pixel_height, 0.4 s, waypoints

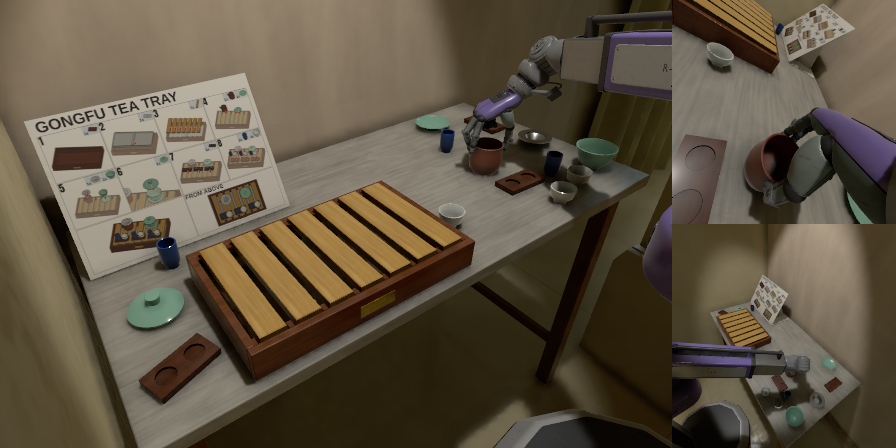R 345 509 1023, 0 100 0, -100 0 -7, 63, tips 15 7 122, 24 86 123, 6 85 123, -8 30 73, -17 30 63. Base. Camera 575, -2 58 82, 100 3 0

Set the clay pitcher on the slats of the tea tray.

R488128112500499500485t501524497i499488500m500491499r500498494l501500496 B500500500
